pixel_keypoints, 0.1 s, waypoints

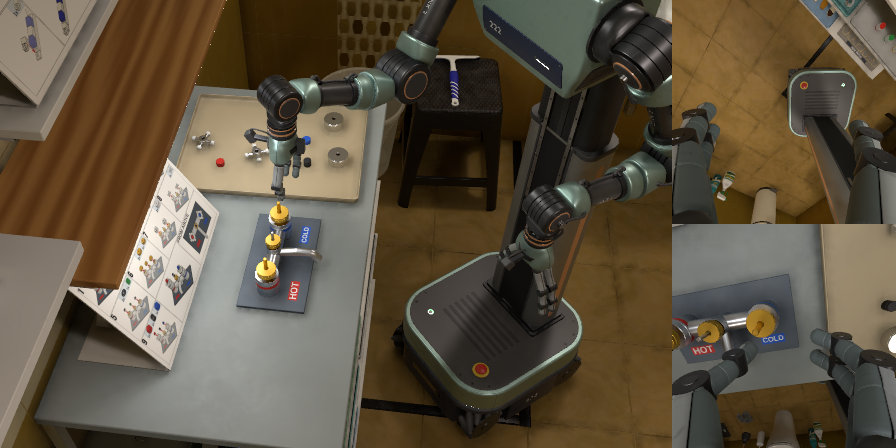R -108 -90 1719, 0 65 76, 25 -73 63, 52, tips 0 -35 146, 12 34 147, -12 34 147. L 395 121 1665, 0 63 77, -48 -68 56, 126, tips 0 75 145, 12 -74 147, -12 -74 147. Base. Camera 2244, -1 -65 -76

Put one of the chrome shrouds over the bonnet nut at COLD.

R470346545469424542475387543t500500500i500500500m500500500 L697530501666547500708622500 B500500500
